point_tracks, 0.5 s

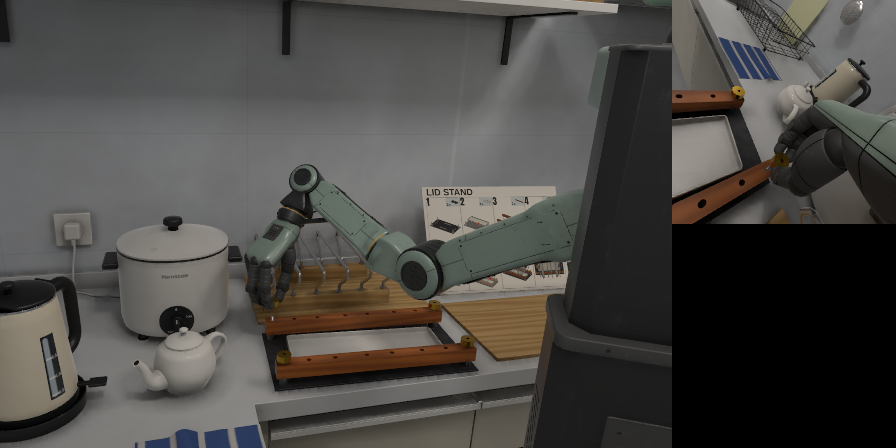R -136 159 1191, -5 95 30, -63 20 -75, 17, tips 19 38 148, 30 75 150, 8 74 150, -13 51 68. Base. Camera 619, 5 -95 -30
0: (272.9, 244.4, 1.155)
1: (278.0, 294.2, 1.205)
2: (265.7, 299.3, 1.178)
3: (0.019, 0.038, 0.148)
4: (0.030, 0.075, 0.150)
5: (0.008, 0.074, 0.150)
6: (-0.013, 0.051, 0.068)
base: (0.000, 0.000, 0.000)

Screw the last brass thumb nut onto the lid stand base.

0: (272.7, 255.2, 1.162)
1: (275.2, 305.3, 1.207)
2: (268.2, 308.5, 1.191)
3: (0.022, 0.059, 0.142)
4: (0.028, 0.061, 0.145)
5: (0.008, 0.066, 0.147)
